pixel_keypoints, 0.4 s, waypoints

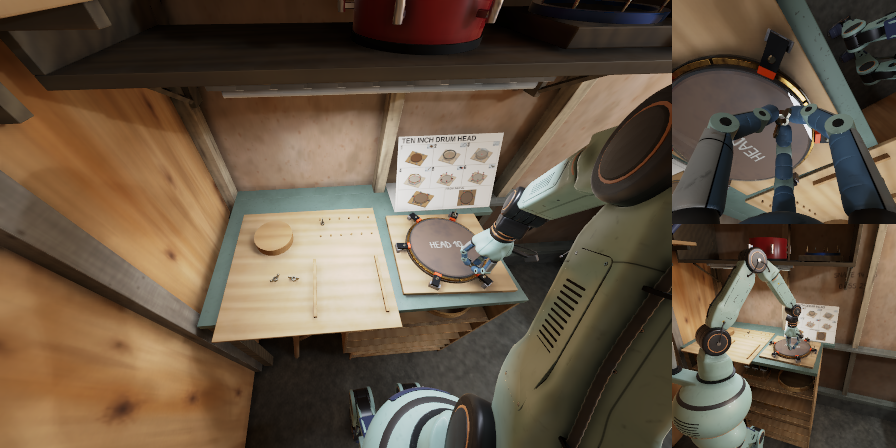R 425 124 692, -1 65 76, -89 34 -30, 12, tips 0 -15 147, 11 6 146, -13 7 146. Base. Head -5 50. Camera 708, 0 -64 -77

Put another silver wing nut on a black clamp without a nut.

R674538501652567500649572502t500506497i498497499m504494498 B500500500 E500500
